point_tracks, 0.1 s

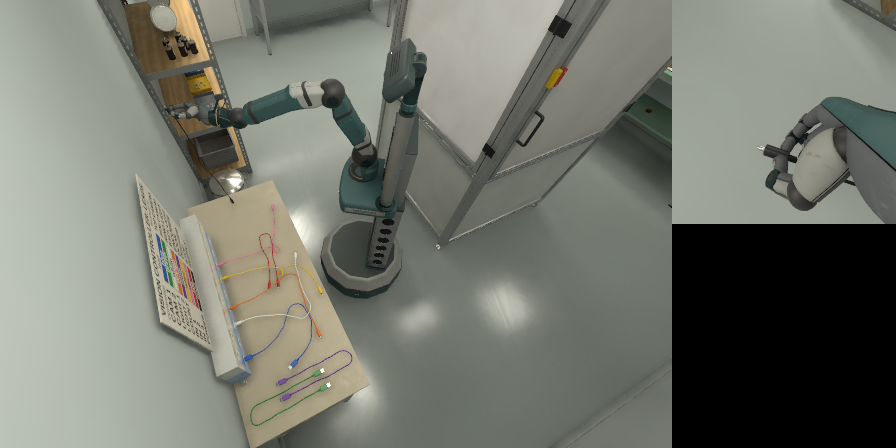R -586 -383 1072, -71 38 -59, -70 -51 51, 1, tips 19 36 106, 18 59 108, 7 45 63. Base. Camera 1283, 1 -54 -84
0: (200.2, 107.4, 1.142)
1: (168.0, 114.0, 1.066)
2: (165.5, 112.0, 1.077)
3: (0.019, 0.036, 0.106)
4: (0.018, 0.059, 0.108)
5: (0.007, 0.045, 0.063)
base: (0.000, 0.000, 0.000)

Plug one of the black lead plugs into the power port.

0: (200.2, 107.7, 1.143)
1: (168.1, 114.2, 1.067)
2: (165.7, 112.3, 1.078)
3: (0.019, 0.041, 0.104)
4: (0.018, 0.054, 0.106)
